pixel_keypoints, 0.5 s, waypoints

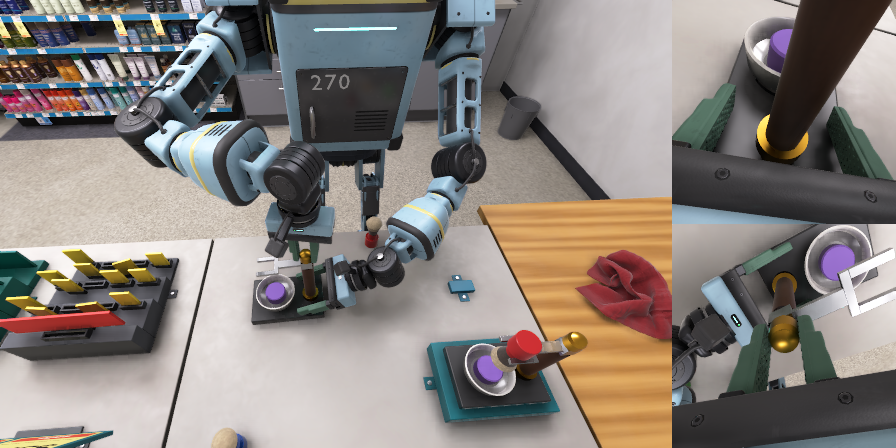R -60 61 597, -1 65 76, -99 -9 7, 25. L -79 164 718, -91 33 24, -11 -77 63, 80. Base. Camera 1491, 0 -64 -77

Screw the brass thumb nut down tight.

R463483504471555487467533521 L512581510467577513469634514 B500500500
